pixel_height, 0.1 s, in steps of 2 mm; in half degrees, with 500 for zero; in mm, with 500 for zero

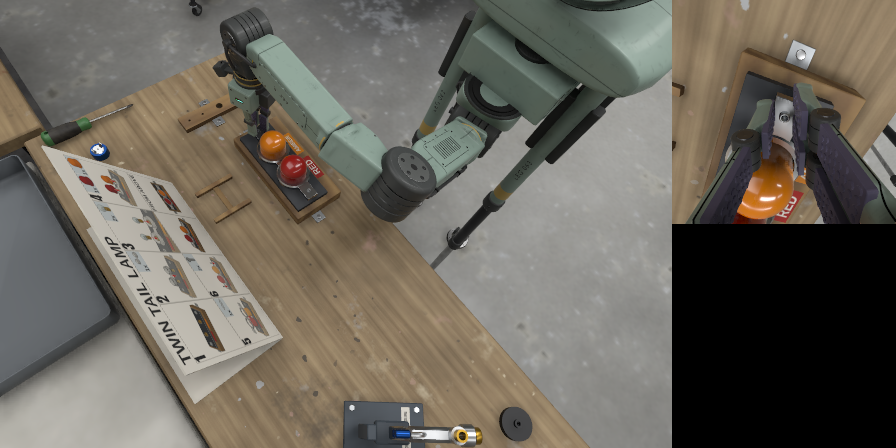R -89 782 594, 0 100 0, 51 0 86, 14. Camera 1714, 10 90 42, 99 -11 0

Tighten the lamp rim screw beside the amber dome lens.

R254125466500441500500
